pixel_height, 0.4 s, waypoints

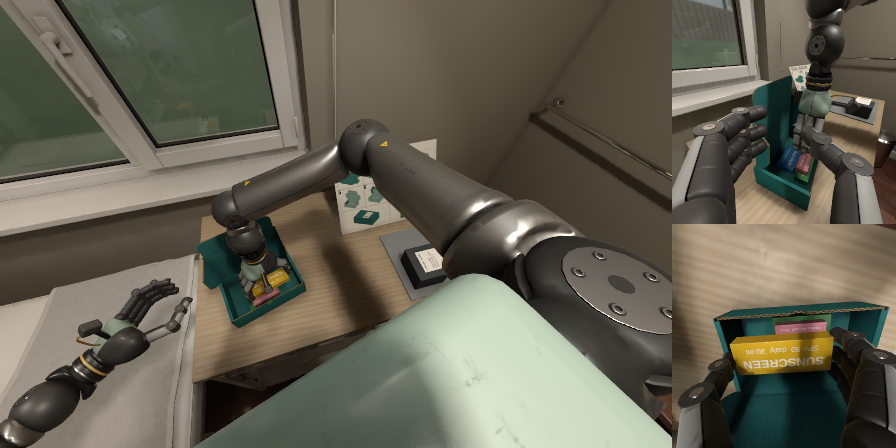R -200 662 301, 0 100 1, -85 0 -53, 105, tips 0 -64 146, 23 60 147, 0 60 147, -23 58 147. L -361 522 199, 54 8 84, 84 7 -54, 38, tips 0 29 145, 23 -28 147, 0 -27 146, -23 -27 147. Base. Head -30 52. Camera 778, 0 79 61, 100 0 0

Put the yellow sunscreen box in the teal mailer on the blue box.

R257274080500500500485t500508501i500495501m500496501r500496500 L174295256500500500499t500500500i500500499m500500500r500500500
